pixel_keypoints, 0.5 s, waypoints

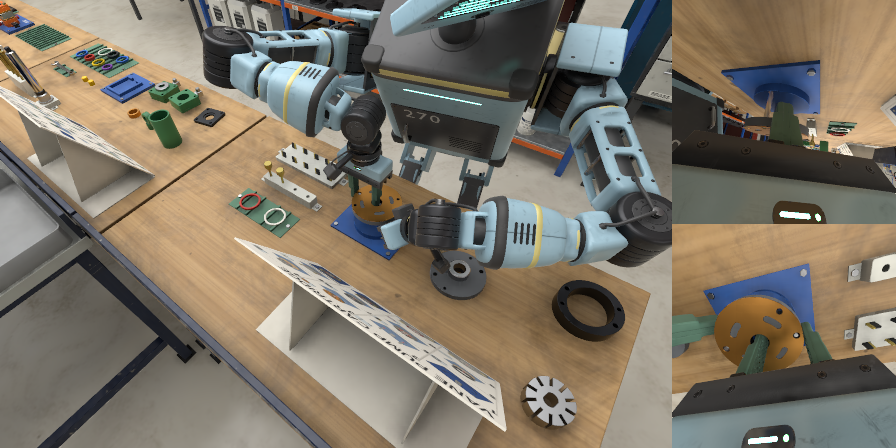R 67 -63 855, 8 63 77, -78 -44 44, 48. L 122 9 814, -22 2 98, -91 36 -21, 0. Base. Camera 1522, -7 -63 -77

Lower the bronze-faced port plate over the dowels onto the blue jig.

R527397498533461507523453487 L576502504549505503557500504
